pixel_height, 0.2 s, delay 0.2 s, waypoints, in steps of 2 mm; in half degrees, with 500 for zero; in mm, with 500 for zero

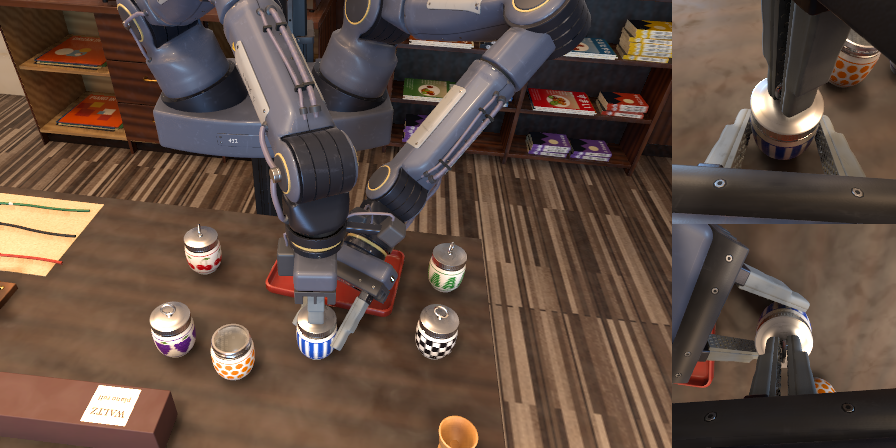R -13 512 447, 0 100 0, 1 0 -100, 5. L -8 557 452, -48 56 -68, -82 0 58, 54. Camera 1371, 2 63 77, 100 -3 0

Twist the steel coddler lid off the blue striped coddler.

R316310429500404500495 L319330406501501500490
